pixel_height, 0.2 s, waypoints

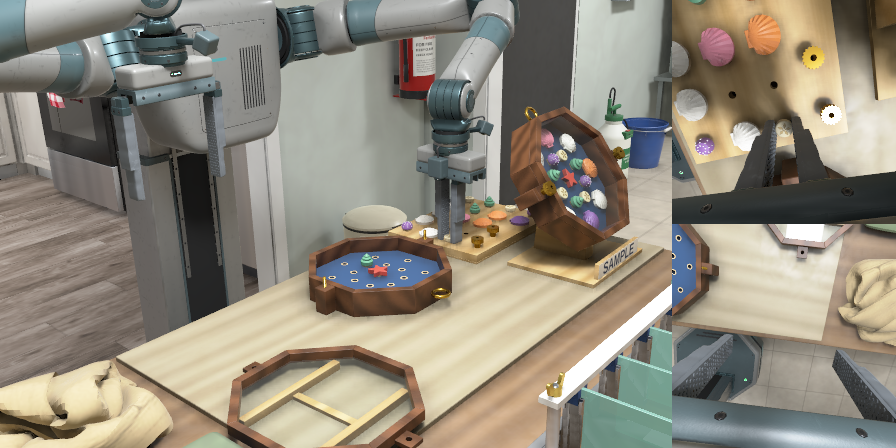R -240 300 1041, 0 100 0, -70 0 -72, 128. L 192 524 1352, 0 100 0, 66 0 -75, 20. Base. Camera 566, -2 34 94, 100 5 0

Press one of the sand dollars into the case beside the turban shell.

R178178266500500500500 L449227055500500500490 B500500500
